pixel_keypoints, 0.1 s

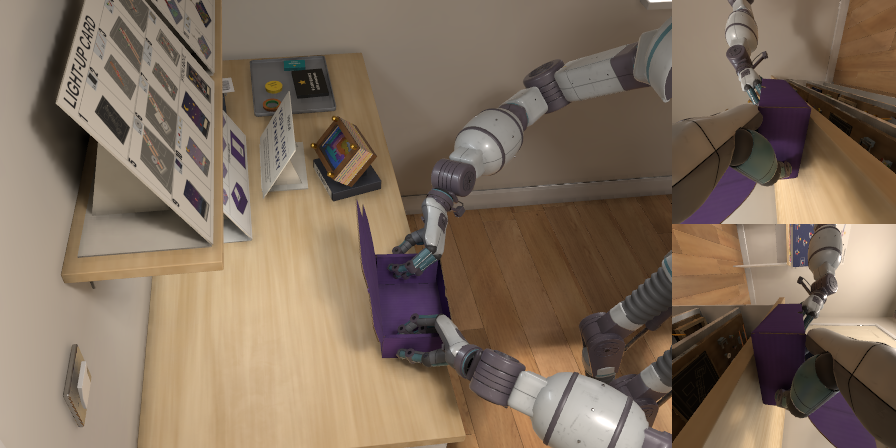R 139 94 1627, -80 57 20, 21 58 -79, 16, tips 21 42 152, 30 80 154, 6 77 153. L 148 263 1473, -79 29 55, -13 79 -60, 7, tips 20 -49 153, 30 -77 153, 6 -76 154. Base. Camera 2063, 1 -71 -71

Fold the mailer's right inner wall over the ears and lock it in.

R599521505555558501558567509t500505499i499495499m500499501 L619674514568694514569681510t502491497i500501500m500500500 B500500500
